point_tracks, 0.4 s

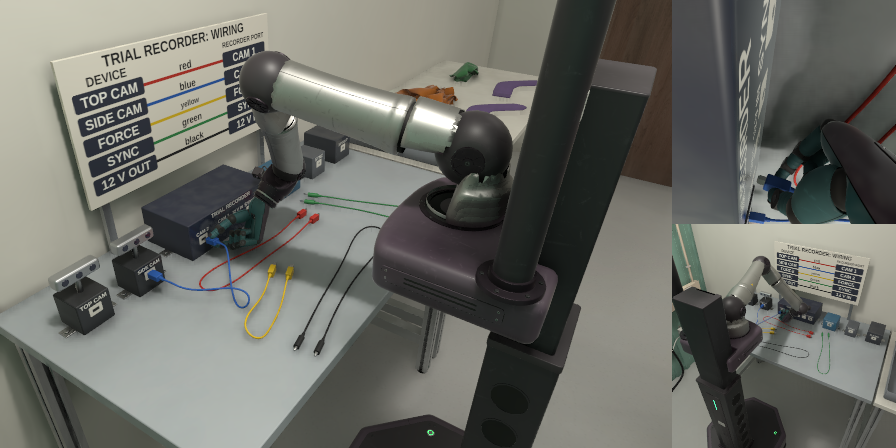R -272 35 1154, -83 35 -44, 14 89 44, 1, tips 15 36 124, 16 58 125, 6 45 63, -10 43 56, -22 42 51. Base. Camera 1502, 3 -84 -54
0: (262.3, 219.9, 1.207)
1: (214.1, 234.3, 1.150)
2: (216.4, 242.3, 1.159)
3: (0.015, 0.036, 0.124)
4: (0.016, 0.058, 0.125)
5: (0.006, 0.045, 0.063)
6: (-0.010, 0.043, 0.056)
7: (-0.022, 0.042, 0.051)
base: (0.000, 0.000, 0.000)

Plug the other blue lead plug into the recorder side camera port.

0: (261.6, 218.9, 1.208)
1: (213.5, 233.7, 1.152)
2: (215.7, 241.4, 1.161)
3: (0.017, 0.053, 0.118)
4: (0.019, 0.041, 0.118)
7: (-0.021, 0.042, 0.051)
